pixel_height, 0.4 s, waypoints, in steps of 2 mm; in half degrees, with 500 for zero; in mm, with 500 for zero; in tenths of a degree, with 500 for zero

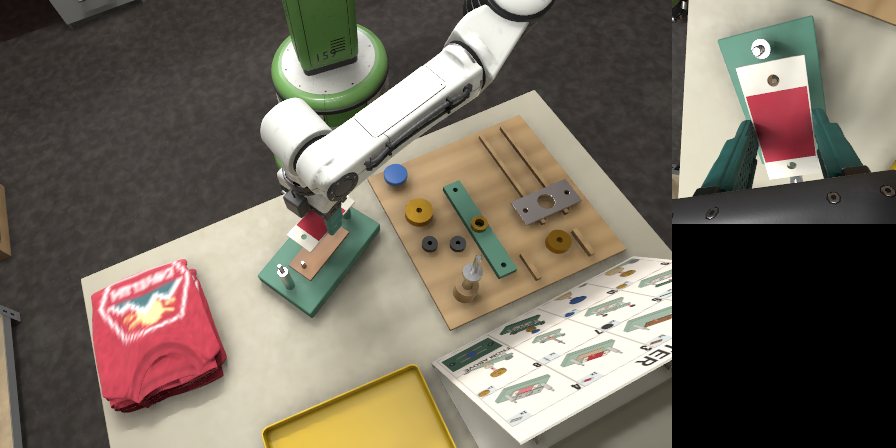R -100 714 379, 0 100 1, 77 0 -63, 53. Base. Camera 1660, -9 89 45, 99 10 0

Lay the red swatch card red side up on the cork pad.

R315237440499495500492 B500500500
